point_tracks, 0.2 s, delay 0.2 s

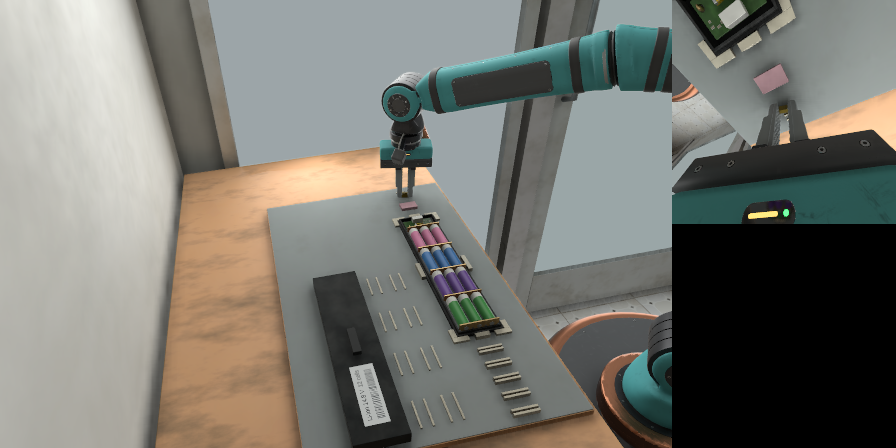R 158 -76 1149, 6 81 58, -100 2 8, 13. Camera 648, -6 -81 -58
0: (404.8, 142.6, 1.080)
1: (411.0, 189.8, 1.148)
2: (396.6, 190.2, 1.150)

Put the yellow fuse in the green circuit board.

0: (405.0, 135.1, 1.068)
1: (408.4, 183.4, 1.137)
2: (399.5, 183.6, 1.138)
